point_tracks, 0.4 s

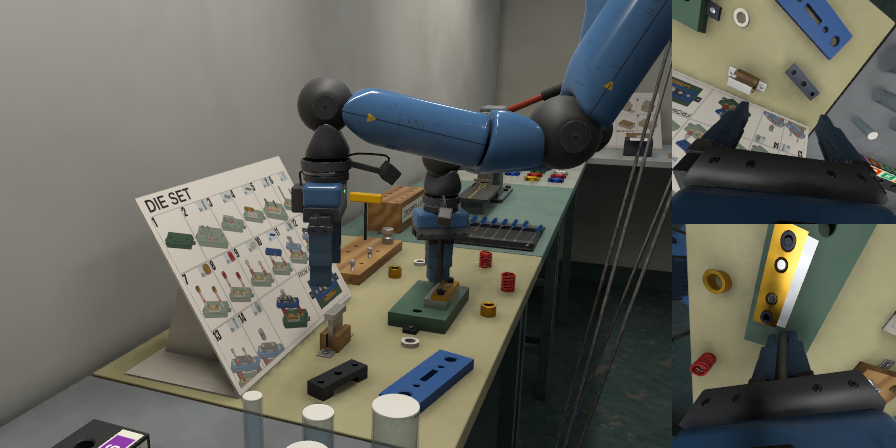R 192 94 1252, 0 97 25, -99 3 -11, 15. L -14 58 938, 0 97 25, -12 24 -96, 94. Base. Camera 450, 0 -97 -25
0: (439.6, 210.6, 1.222)
1: (446.1, 272.4, 1.254)
2: (427.7, 273.0, 1.250)
10: (324.9, 180.5, 0.909)
11: (319.4, 277.3, 0.884)
12: (330.3, 252.7, 0.993)
base: (0.000, 0.000, 0.000)

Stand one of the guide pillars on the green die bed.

0: (439.0, 222.2, 1.229)
1: (441.8, 283.5, 1.259)
2: (431.5, 284.0, 1.257)
10: (322.7, 181.3, 0.909)
11: (317.3, 278.1, 0.884)
12: (328.5, 253.4, 0.994)
